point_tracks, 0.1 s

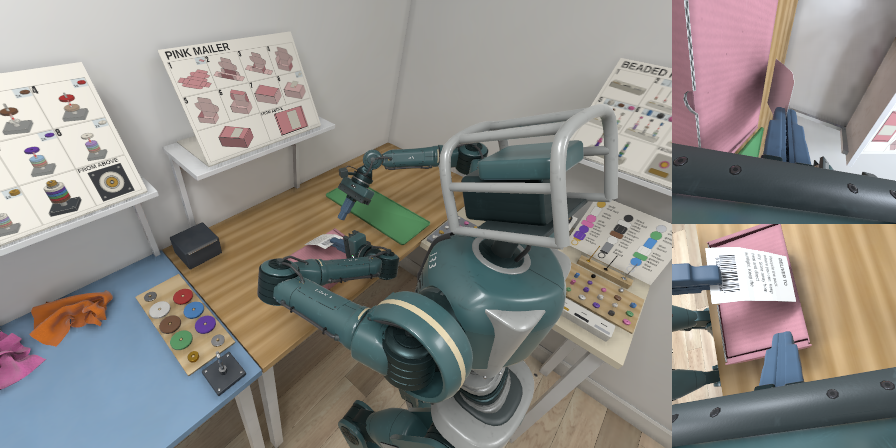R 21 -27 1127, -46 86 21, -68 -50 54, 0. L -3 56 1038, -65 -25 71, -16 -88 -45, 0. Base. Camera 1663, 5 -76 -65
0: (358.5, 183.0, 1.101)
1: (343.3, 216.4, 1.121)
2: (339.2, 213.5, 1.132)
10: (361.7, 253.6, 0.952)
11: (333.4, 238.4, 1.033)
12: (334.4, 244.0, 1.043)
base: (0.000, 0.000, 0.000)

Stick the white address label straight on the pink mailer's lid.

10: (365.5, 252.7, 0.956)
11: (337.1, 237.6, 1.037)
12: (338.1, 243.3, 1.046)
